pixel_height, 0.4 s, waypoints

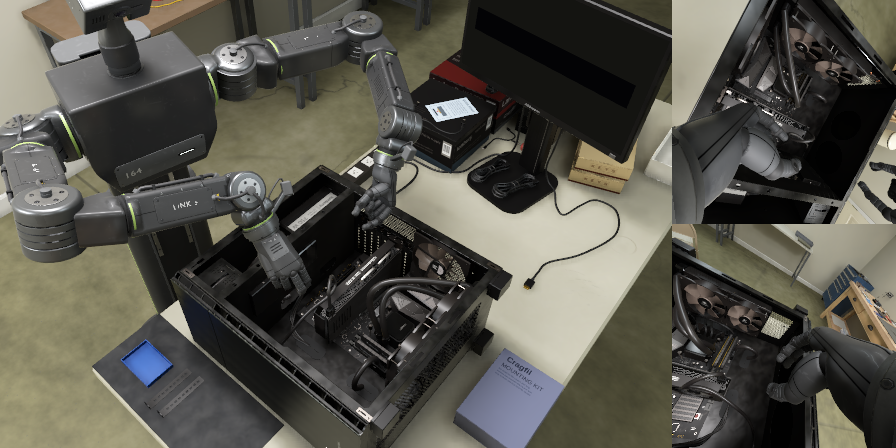R -95 852 660, 11 99 13, 54 5 -84, 30, tips 13 18 104, 20 61 106, 6 60 105, -8 34 55, -18 32 50. L 32 854 812, -73 31 -61, -44 -90 6, 18, tips 13 -18 104, 13 -61 105, 6 -37 62, -9 -34 55, -18 -33 50. Base. Camera 1169, -2 73 68, 100 2 0

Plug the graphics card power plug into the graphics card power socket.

done
